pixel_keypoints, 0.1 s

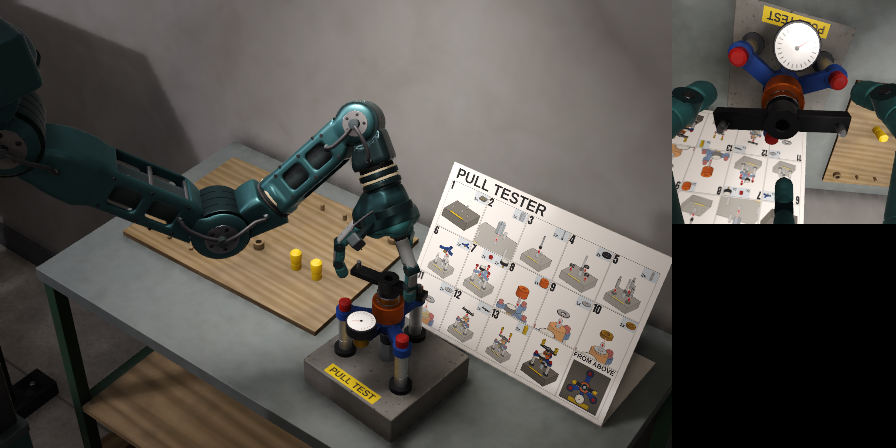R 78 70 1576, 3 78 62, -49 -53 69, 118, tips 0 -67 152, 58 33 153, -59 34 153. Base. Camera 1271, -1 -79 -61

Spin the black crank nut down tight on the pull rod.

R549471497574601496525526498t500500500i500501500m500500500 B500500500
